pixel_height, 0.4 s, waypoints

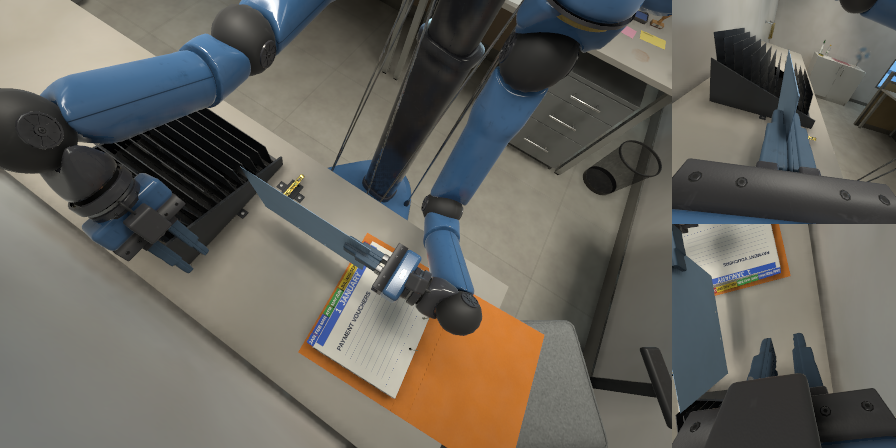R -168 450 124, 43 86 -27, -55 1 -84, 22. L 91 545 178, -82 12 56, 55 -12 83, 4. Base. Camera 760, 10 92 37, 99 -11 0

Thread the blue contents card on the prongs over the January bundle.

R194256307501499500500 L316286213490499499496 B500500500
